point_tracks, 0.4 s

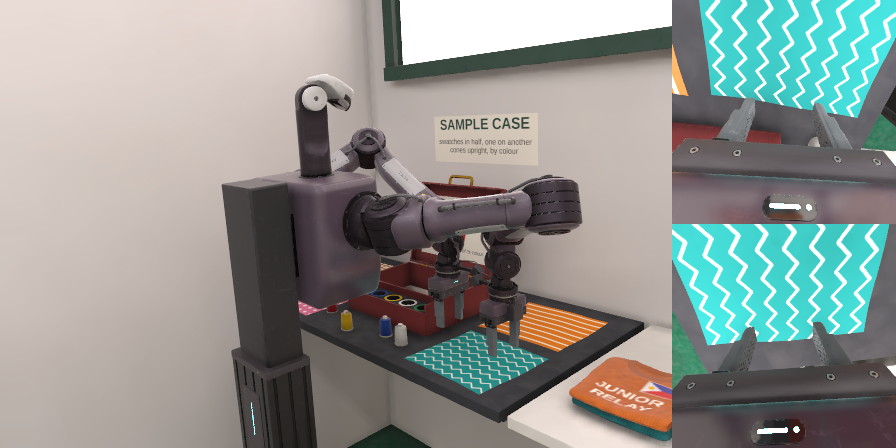R 398 290 1328, 8 97 21, 83 -18 53, 65. L 300 249 1476, 7 98 21, -77 19 -62, 66. Base. Camera 653, -8 -97 -21
0: (501.9, 297.4, 1.303)
1: (490.4, 350.6, 1.306)
2: (514.3, 340.1, 1.351)
10: (447.5, 273.8, 1.451)
11: (438.3, 322.1, 1.449)
12: (459.1, 312.7, 1.502)
base: (0.000, 0.000, 0.000)

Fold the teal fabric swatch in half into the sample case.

0: (501.9, 299.1, 1.304)
1: (490.5, 352.3, 1.306)
2: (514.4, 341.7, 1.352)
10: (448.4, 283.5, 1.442)
11: (438.0, 331.7, 1.444)
12: (461.2, 322.5, 1.491)
